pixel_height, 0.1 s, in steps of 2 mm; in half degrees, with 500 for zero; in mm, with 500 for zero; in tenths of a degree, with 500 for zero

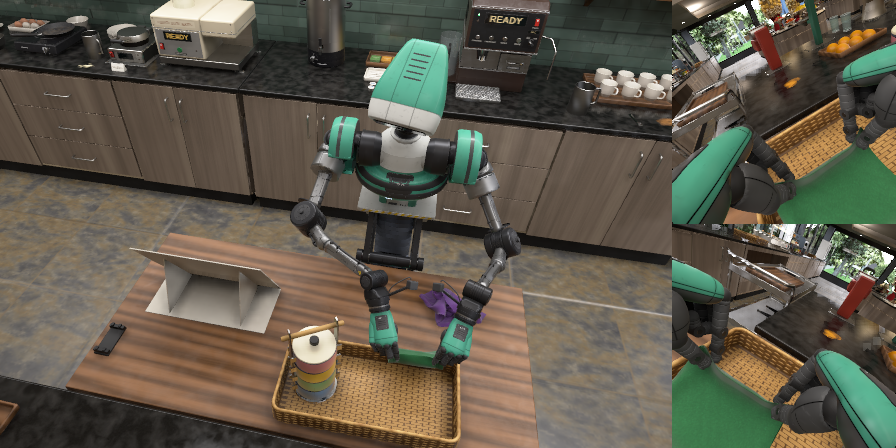R 178 1161 731, 27 95 -16, -4 -15 -99, 0, tips 14 39 126, 18 52 126, 7 45 63, -10 43 56, -22 42 50. L 288 1156 712, -30 95 -8, 30 17 94, 0, tips 13 -37 125, 18 -51 125, 6 -45 63, -10 -43 56, -22 -42 51. Base. Camera 2103, 1 67 74, 100 -1 0

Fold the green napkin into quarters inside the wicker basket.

R393367459493501501501t503525490i502477490m500500500r500500500l500500500 L434373461493499501500t504478491i504523489m500500500r500500500l500500500
